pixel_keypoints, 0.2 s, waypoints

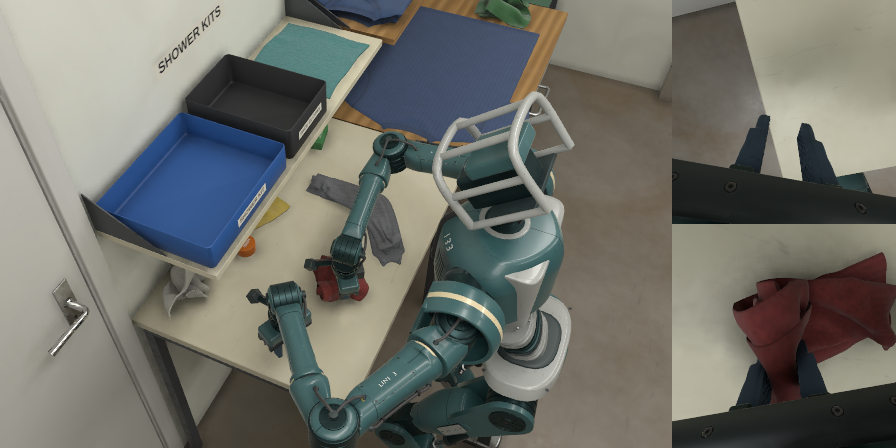R 20 167 1779, -2 51 86, -20 -84 50, 23. L -113 274 1568, -5 61 79, 76 -49 42, 30. Base. Camera 2255, -1 -65 -76

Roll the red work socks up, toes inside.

R508565500509606502505587499 L448641500458672500440691500 B500500500
